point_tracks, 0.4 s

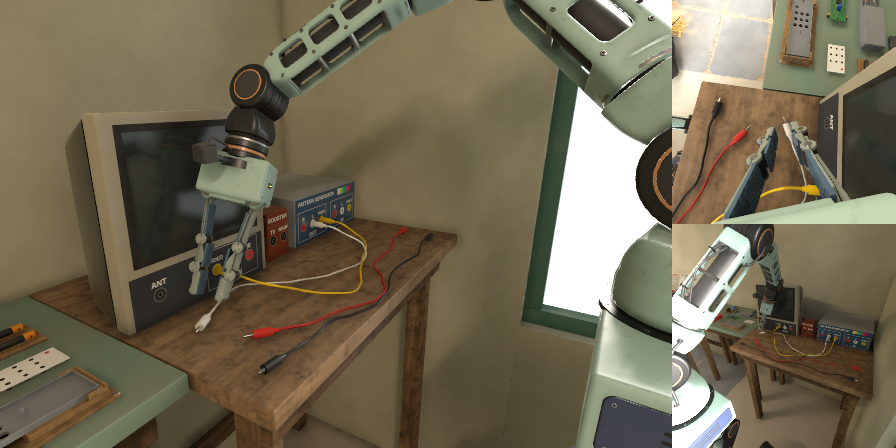R -176 83 589, -23 97 -6, -97 -22 12, 25. Camera 318, 0 -96 -29
0: (232.1, 199.5, 0.597)
1: (226.0, 284.9, 0.587)
2: (196.6, 277.4, 0.592)

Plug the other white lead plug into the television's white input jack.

0: (231.7, 203.5, 0.599)
1: (225.1, 288.7, 0.588)
2: (196.0, 281.0, 0.594)
